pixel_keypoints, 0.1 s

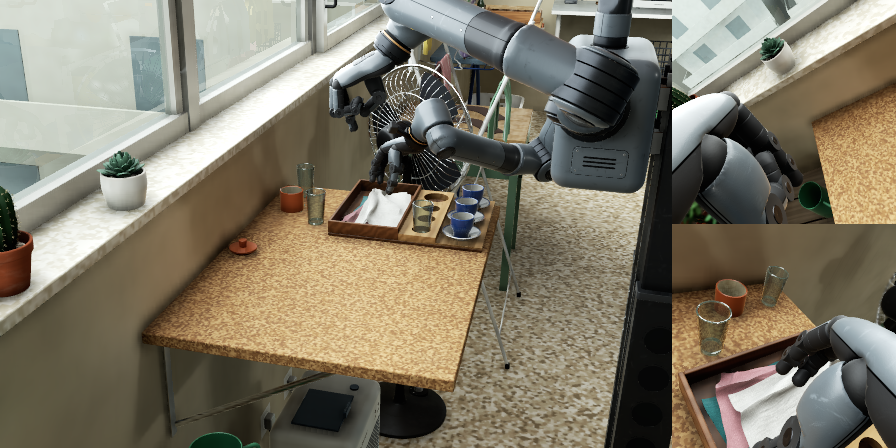R 113 -99 1943, -28 92 28, -33 -37 87, 62, tips 17 7 124, 27 86 125, 6 86 124, -13 41 67. L 31 -171 1397, -1 92 39, 100 1 -2, 0, tips 23 -44 81, 23 -47 124, 6 -44 75, -13 -40 67. Base. Camera 794, 0 -92 -39

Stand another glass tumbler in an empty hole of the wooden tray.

R543362506539441509526427504t500500500i500499500m500500500r500500500 L518247500t500500500i500500500m500500501r500501501 B500500500
